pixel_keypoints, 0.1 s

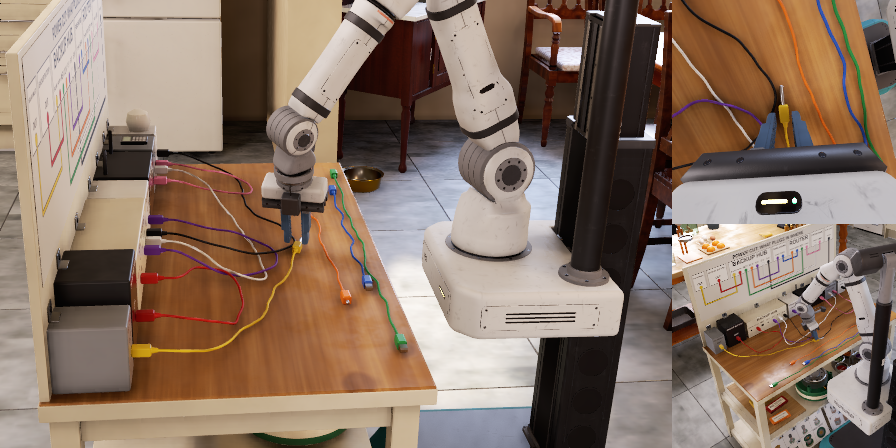R -72 21 1758, 1 80 60, 99 9 -14, 22. Base. Camera 1471, 3 -93 -37

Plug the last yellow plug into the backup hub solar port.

R458447505449526504471528505 B500500500
